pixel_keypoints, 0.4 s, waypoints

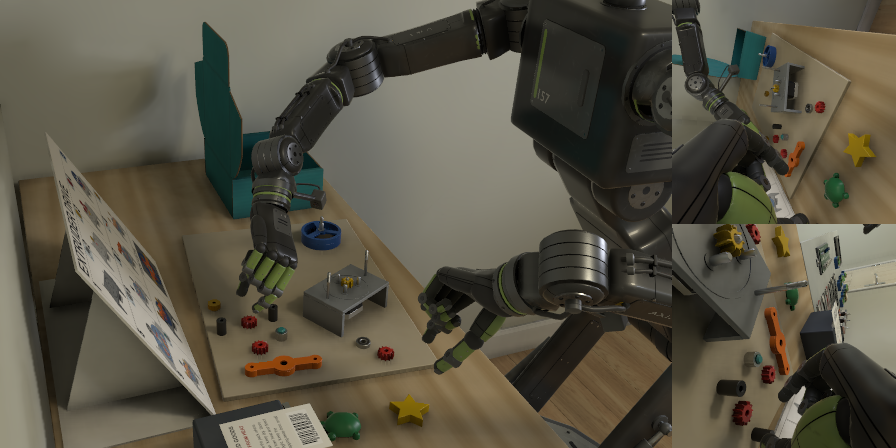R -128 110 1187, -52 85 10, 53 42 -74, 20, tips 15 23 125, 15 71 125, 7 44 74, -10 40 66, -22 39 59. L 121 148 938, -57 76 32, 15 48 -86, 25, tips 15 -19 124, 15 -74 125, 6 -44 75, -10 -40 66, -22 -39 60. Base. Camera 1529, 5 -88 -48

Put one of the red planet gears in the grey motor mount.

R456539518408626517422648515t500500500i500500500r500500500l500500500 L663573500604699502596667498t500500500i500501500m500500500r500500500l500500500
